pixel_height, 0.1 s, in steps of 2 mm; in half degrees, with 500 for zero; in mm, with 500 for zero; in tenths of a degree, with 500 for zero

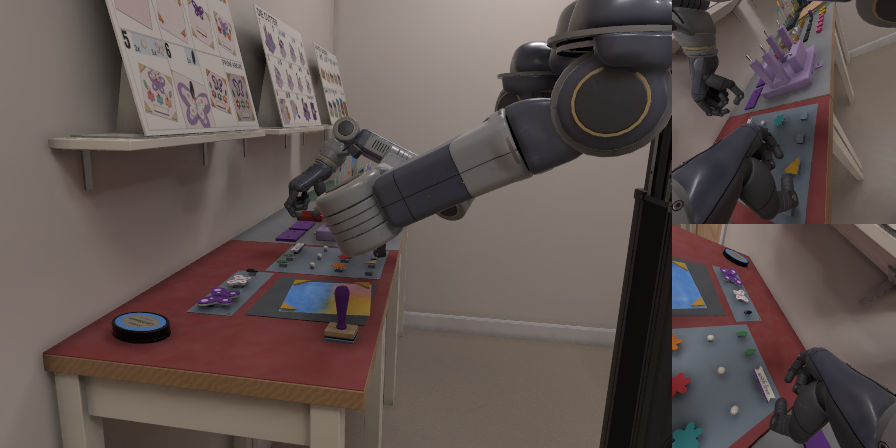R -69 246 1164, 0 100 -1, -91 -1 -41, 12, tips 17 28 107, 17 67 108, 6 43 74, -10 40 66, -21 39 59. L 80 294 1017, -1 100 3, 44 3 -90, 13, tips 17 -27 107, 17 -67 108, 6 -43 74, -10 -40 66, -21 -39 60. Base. Camera 1144, 0 22 98, 100 -1 0

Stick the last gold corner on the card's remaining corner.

R305218449500500500501t500499500i500500500m500500500r500500500l500500500 L371257422500498500499t500499500i500501501m500500500r500500500l500500500 B500500500
